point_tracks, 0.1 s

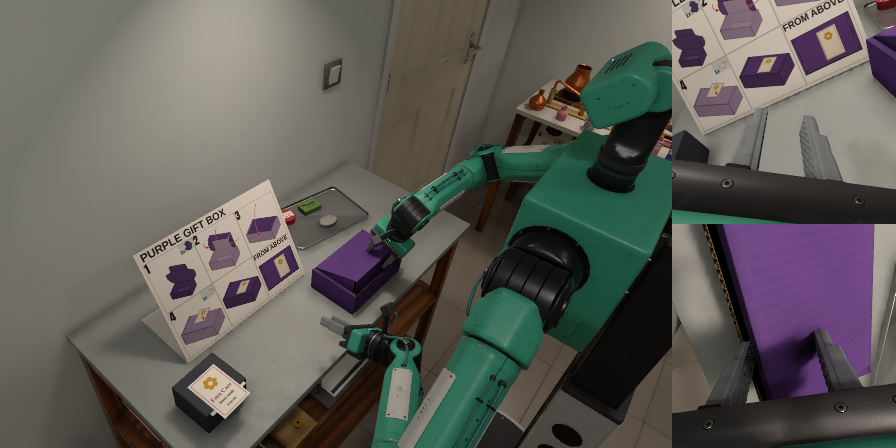R 118 90 1408, -35 56 76, -70 -69 19, 53. L -13 232 1192, -77 -28 58, 57 13 81, 30. Base. Camera 1082, 9 -75 -65
0: (395.8, 232.0, 1.317)
1: (386.5, 264.4, 1.401)
2: (367.7, 246.0, 1.415)
10: (370.5, 341.5, 1.123)
11: (335.7, 320.4, 1.213)
12: (323.6, 321.0, 1.172)
base: (0.000, 0.000, 0.000)

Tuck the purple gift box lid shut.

0: (392.0, 229.5, 1.323)
1: (393.1, 268.5, 1.393)
2: (365.0, 246.5, 1.424)
10: (359.8, 356.4, 1.095)
11: (323.7, 335.2, 1.184)
12: (312.4, 333.1, 1.142)
